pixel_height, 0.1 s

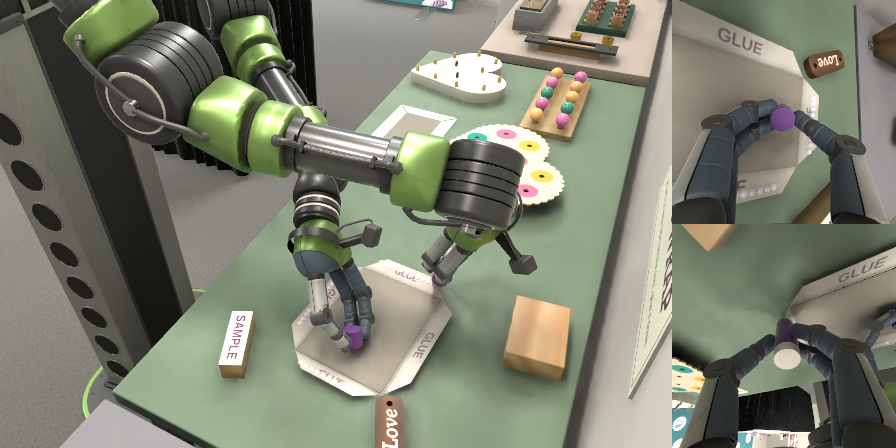R 137 536 543, -20 94 27, -78 2 -63, 13, tips 0 -16 145, 12 15 146, -12 14 146. L 0 573 456, 29 75 -60, -48 -43 -77, 15, tips 0 17 145, 12 -16 146, -12 -15 145. Base. Camera 601, -2 65 76, 100 3 0

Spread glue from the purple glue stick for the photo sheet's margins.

R447269071496503479487t500521491i500478489m500484493 L349334026500500500486t500484493i500513495m500510497 B500500500
